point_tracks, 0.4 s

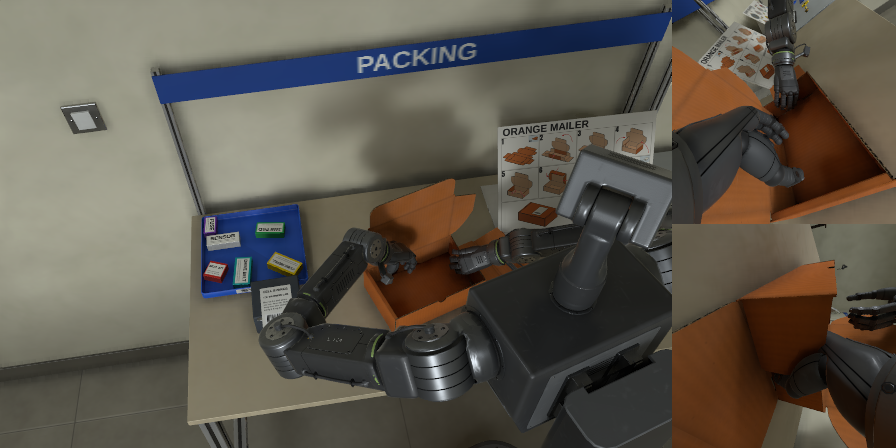R 326 107 1608, -23 5 97, -91 35 -23, 0, tips 13 37 102, 17 47 104, 4 47 104, -10 46 102, -24 45 91. L 153 121 1473, 5 64 76, -82 47 -34, 44, tips 12 -11 105, 18 -67 105, 3 -68 105, -11 -68 102, -23 -70 92. Base. Camera 1327, -5 -65 -76
0: (480.1, 264.5, 1.491)
1: (462.5, 262.3, 1.610)
2: (455.9, 265.1, 1.605)
3: (0.013, 0.037, 0.102)
4: (0.017, 0.047, 0.104)
5: (0.004, 0.047, 0.104)
6: (-0.010, 0.046, 0.102)
7: (-0.024, 0.045, 0.091)
10: (399.9, 242.3, 1.381)
11: (388.0, 279.8, 1.462)
12: (408.8, 266.7, 1.483)
13: (0.012, -0.011, 0.105)
14: (0.018, -0.067, 0.105)
15: (0.003, -0.068, 0.105)
16: (-0.011, -0.068, 0.102)
17: (-0.023, -0.070, 0.092)
base: (0.000, 0.000, 0.000)

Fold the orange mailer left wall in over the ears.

0: (480.1, 265.9, 1.498)
1: (462.7, 263.5, 1.617)
2: (456.1, 266.2, 1.613)
3: (0.018, 0.068, 0.081)
4: (0.017, 0.028, 0.094)
5: (0.004, 0.037, 0.099)
6: (-0.010, 0.041, 0.100)
7: (-0.023, 0.043, 0.091)
10: (405.0, 243.3, 1.393)
11: (392.5, 280.8, 1.473)
12: (413.9, 267.2, 1.496)
13: (0.012, -0.009, 0.105)
14: (0.018, -0.069, 0.105)
15: (0.003, -0.070, 0.105)
16: (-0.011, -0.070, 0.102)
17: (-0.023, -0.072, 0.092)
